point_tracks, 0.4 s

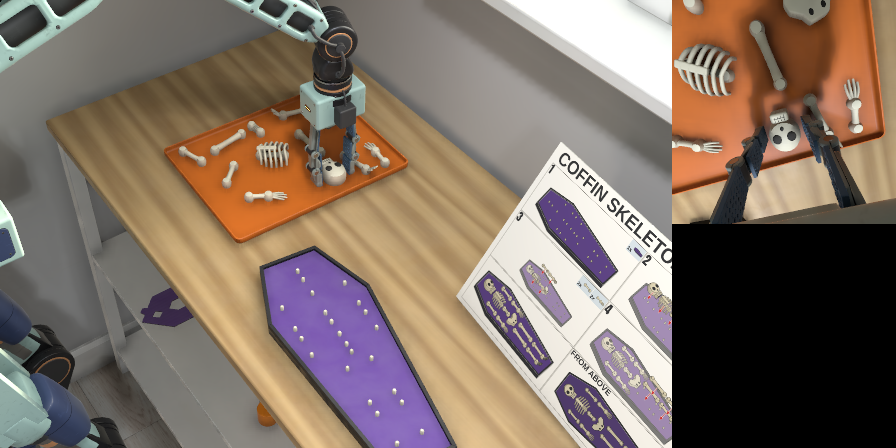R -6 -100 1653, 0 71 71, 86 -36 37, 53. Base. Camera 1930, 1 -70 -71
0: (331.7, 113.6, 1.568)
1: (314.0, 173.9, 1.639)
2: (349.1, 159.9, 1.666)
base: (0.000, 0.000, 0.000)

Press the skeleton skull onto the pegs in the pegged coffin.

0: (332.3, 112.6, 1.567)
1: (313.9, 173.1, 1.637)
2: (349.1, 159.0, 1.665)
